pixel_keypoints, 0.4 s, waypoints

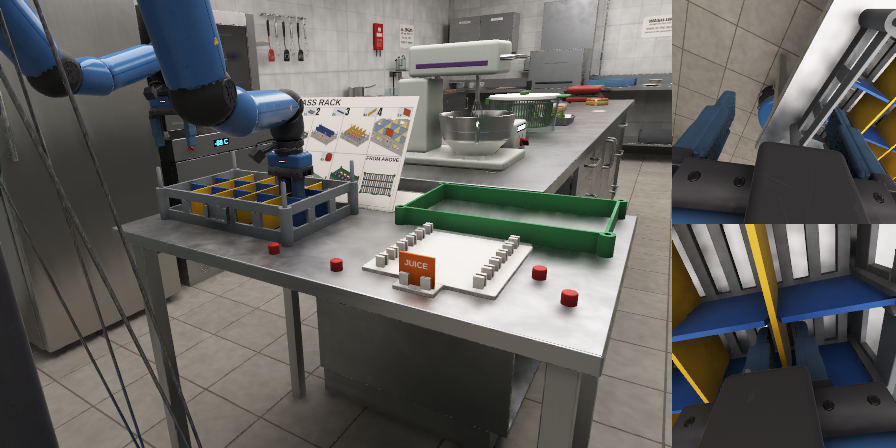R -99 -42 1068, 5 95 31, 82 14 -55, 24. L -435 -223 1253, 5 95 31, 94 6 -34, 94. Base. Camera 327, -5 -95 -31

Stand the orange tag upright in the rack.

R453356475450434477464437476 L333308500 B500500500
